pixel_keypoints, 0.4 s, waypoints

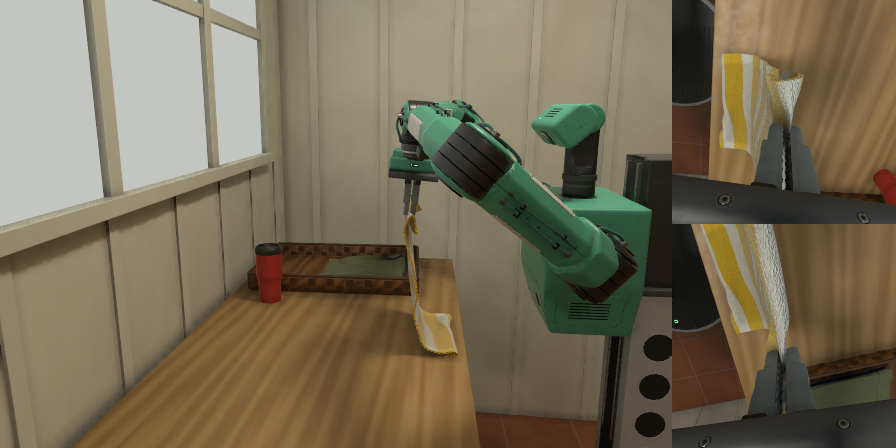R 194 -71 1401, -7 97 23, -98 -11 14, 5. L 170 -32 1243, -8 97 22, -98 -11 14, 4. Base. Camera 585, -1 -98 -21

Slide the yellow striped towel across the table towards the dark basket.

R536448528535515528528513527 L531465531523539531529540532 B500500500
